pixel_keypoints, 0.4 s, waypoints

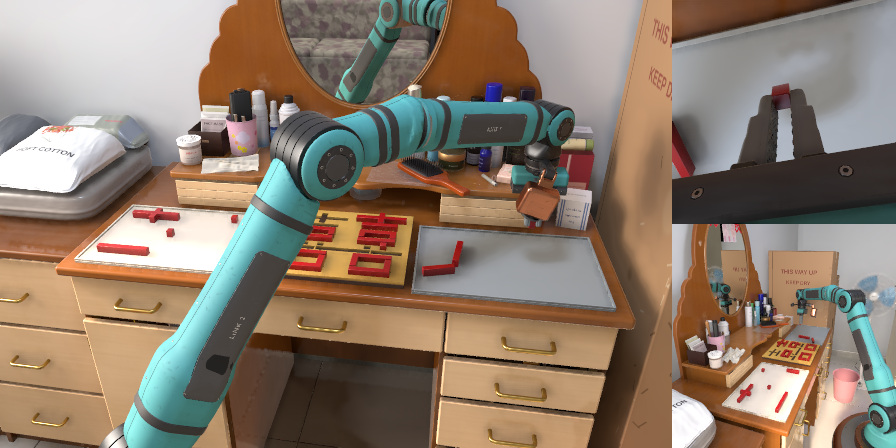R 437 -9 1303, 3 88 48, 99 5 -15, 13. Camera 696, -2 -88 -48

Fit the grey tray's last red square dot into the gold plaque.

R622422495613496495622497496
